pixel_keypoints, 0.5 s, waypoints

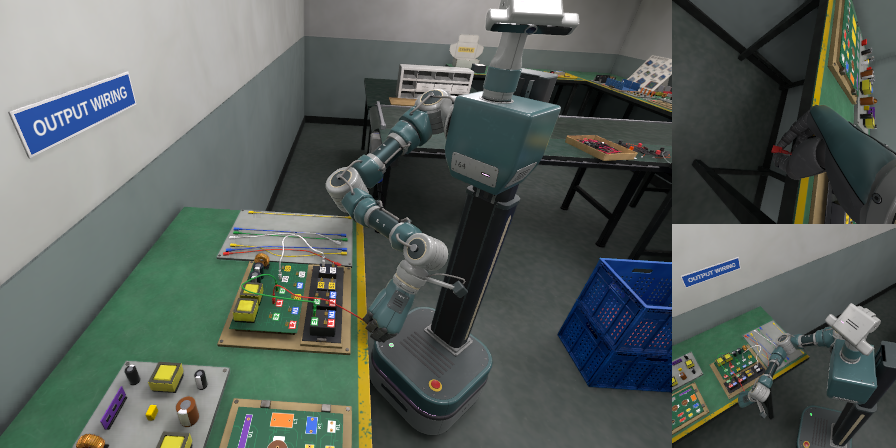R 99 248 821, -30 60 74, -41 62 -67, 0, tips 15 36 124, 16 57 125, 6 43 71, -10 40 63, -21 39 57. Base. Camera 1425, 5 -84 -54

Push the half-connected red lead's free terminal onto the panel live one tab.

R579580450547625433546635428t501512496i502487495m500500495r500500495l500501496 B500500500
